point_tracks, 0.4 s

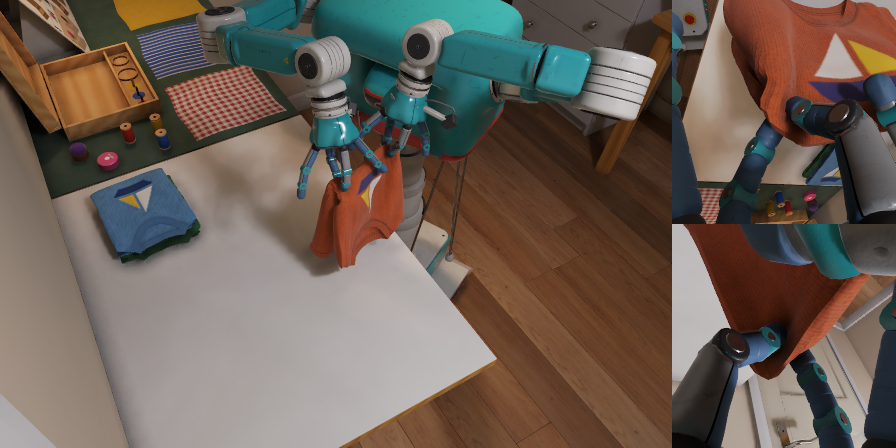R 9 -74 1021, 14 88 45, 38 37 -85, 4, tips 0 -7 124, 84 0 118, 0 11 124, -75 0 122. L 101 -143 1082, -24 74 63, 22 68 -70, 3, tips 0 9 124, 75 0 122, 0 -7 124, -75 0 122. Base. Camera 982, 0 -65 -76
0: (330.2, 116.0, 0.968)
1: (337.4, 179.1, 1.031)
2: (342.6, 183.3, 1.011)
3: (0.000, -0.007, 0.124)
4: (0.084, 0.000, 0.118)
5: (0.000, 0.011, 0.124)
6: (-0.075, 0.000, 0.122)
10: (409.1, 91.5, 1.006)
11: (390.0, 151.0, 1.074)
12: (386.6, 143.9, 1.090)
13: (0.000, 0.009, 0.124)
14: (0.075, 0.000, 0.122)
15: (0.000, -0.007, 0.124)
16: (-0.075, 0.000, 0.122)
base: (0.000, 0.000, 0.000)

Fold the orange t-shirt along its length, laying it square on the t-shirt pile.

0: (329.5, 116.1, 0.967)
1: (337.2, 179.5, 1.030)
2: (341.5, 183.0, 1.013)
3: (0.000, 0.007, 0.116)
4: (0.085, 0.000, 0.118)
5: (0.000, -0.009, 0.113)
6: (-0.075, 0.000, 0.121)
10: (408.5, 91.6, 1.007)
11: (389.3, 150.7, 1.076)
12: (386.3, 144.5, 1.090)
13: (0.000, -0.004, 0.116)
15: (0.000, 0.011, 0.112)
base: (-0.003, 0.009, -0.196)
